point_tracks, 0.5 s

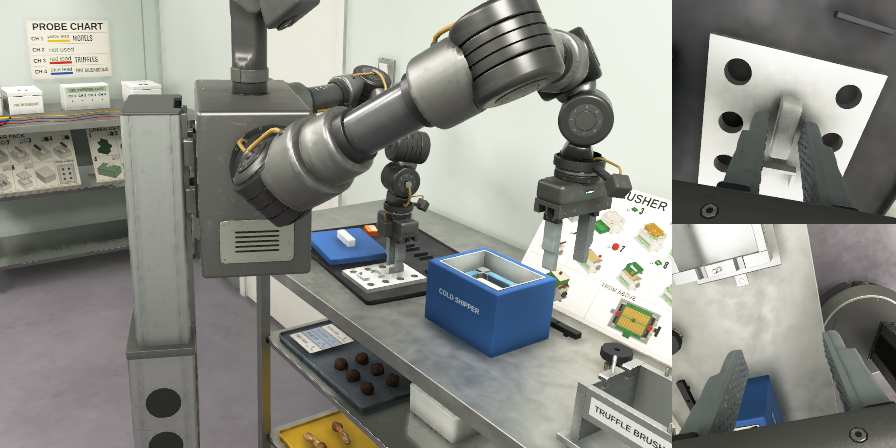R 337 49 1035, -3 95 32, -85 15 -51, 56. L 140 95 1678, -3 95 32, 46 30 -83, 24. Base. Camera 666, 3 -95 -32
0: (576.0, 177.4, 0.996)
1: (582.0, 252.0, 1.054)
2: (546.6, 261.1, 1.015)
10: (396.9, 214.9, 1.639)
11: (398.9, 266.0, 1.660)
12: (389.1, 259.6, 1.696)
base: (0.000, 0.000, 0.000)

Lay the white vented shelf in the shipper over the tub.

0: (575.9, 177.4, 0.996)
1: (582.0, 252.0, 1.054)
2: (546.5, 261.1, 1.015)
10: (396.8, 217.9, 1.642)
11: (396.1, 267.1, 1.672)
12: (391.6, 264.2, 1.689)
